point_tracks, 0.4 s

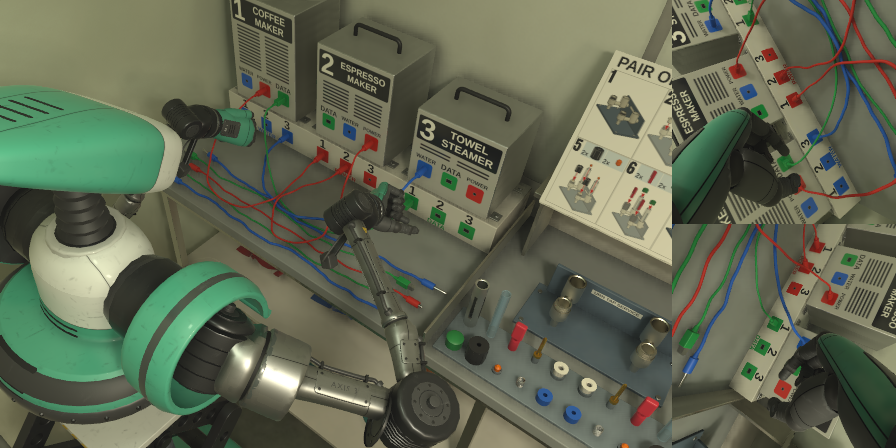R 139 1 1148, 82 29 49, -32 -48 82, 13, tips 15 27 124, 15 66 125, 6 44 74, -10 40 66, -21 39 59. L -222 -210 1336, -12 -25 96, -95 -24 -18, 13, tips 15 -27 124, 15 -67 125, 7 -44 74, -10 -40 66, -21 -39 59. Base. Camera 983, 4 -71 -71
0: (357.1, 204.3, 1.089)
1: (410.4, 227.4, 1.134)
2: (403.4, 219.3, 1.161)
3: (0.015, 0.027, 0.124)
4: (0.015, 0.066, 0.125)
5: (0.006, 0.044, 0.074)
6: (-0.010, 0.040, 0.066)
7: (-0.021, 0.039, 0.059)
10: (234.7, 135.9, 1.220)
11: (229.6, 128.0, 1.332)
12: (243.9, 131.9, 1.339)
13: (0.015, -0.027, 0.124)
14: (0.015, -0.067, 0.125)
15: (0.007, -0.044, 0.074)
16: (-0.010, -0.040, 0.066)
17: (-0.021, -0.039, 0.059)
base: (0.000, 0.000, 0.000)

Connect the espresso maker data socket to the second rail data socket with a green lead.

0: (357.2, 208.4, 1.109)
1: (409.0, 235.6, 1.149)
2: (403.9, 226.5, 1.176)
4: (0.015, 0.067, 0.125)
5: (0.006, 0.044, 0.073)
7: (-0.022, 0.039, 0.059)
10: (230.8, 134.9, 1.245)
11: (220.6, 128.9, 1.354)
12: (235.2, 131.1, 1.363)
13: (0.015, -0.027, 0.125)
14: (0.015, -0.066, 0.126)
15: (0.007, -0.044, 0.073)
